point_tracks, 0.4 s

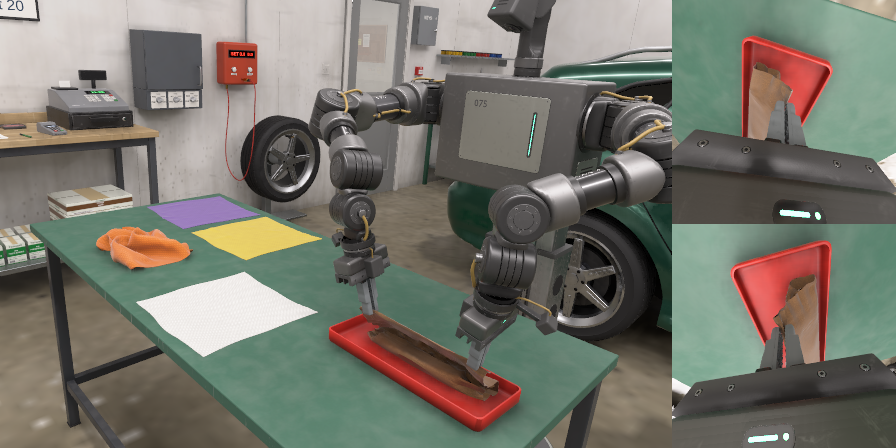R 70 170 1073, 19 95 27, 73 -32 61, 6. L 241 235 904, -8 85 53, -72 31 -62, 2. Base. Camera 1389, 5 -95 -31
0: (358.9, 251.4, 1.040)
1: (364.8, 308.6, 1.064)
2: (373.5, 303.3, 1.081)
10: (491.6, 306.0, 0.841)
11: (471.3, 362.1, 0.897)
12: (478.5, 356.0, 0.911)
base: (0.000, 0.000, 0.000)

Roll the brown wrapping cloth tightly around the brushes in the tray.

0: (351.8, 267.4, 1.032)
1: (356.4, 324.4, 1.058)
2: (365.2, 319.0, 1.074)
10: (479.7, 324.6, 0.837)
11: (461.0, 381.4, 0.891)
12: (469.4, 374.2, 0.906)
